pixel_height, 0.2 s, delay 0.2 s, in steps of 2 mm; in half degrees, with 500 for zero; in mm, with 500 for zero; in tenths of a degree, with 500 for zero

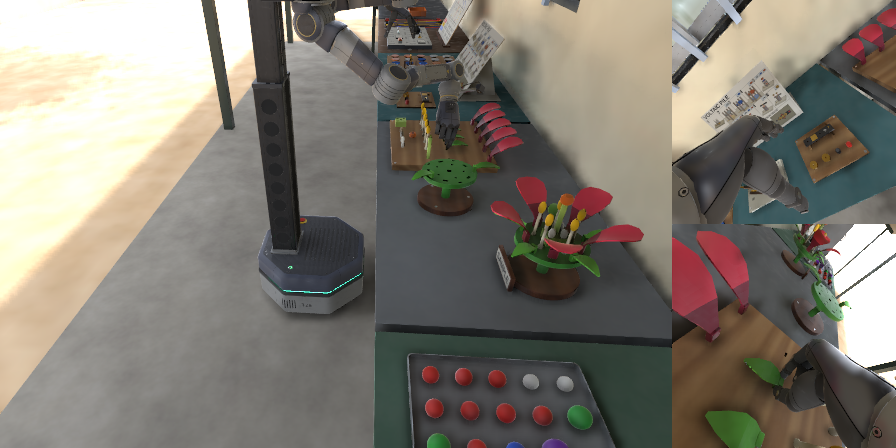R 375 633 1350, -6 100 1, -8 0 -100, 1, tips 15 35 124, 16 59 125, 6 43 71, -10 40 63, -21 40 56. L 267 407 1947, -1 100 0, -100 -1 8, 96, tips 15 12 123, 21 -106 124, 4 -106 125, -13 -107 122, -28 -104 102. Base. Camera 1519, -1 58 81, 100 2 0

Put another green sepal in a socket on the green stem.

R450126477500489499499t501512496i501489496m500500496r500500496l500500497 L399034556 B500500500
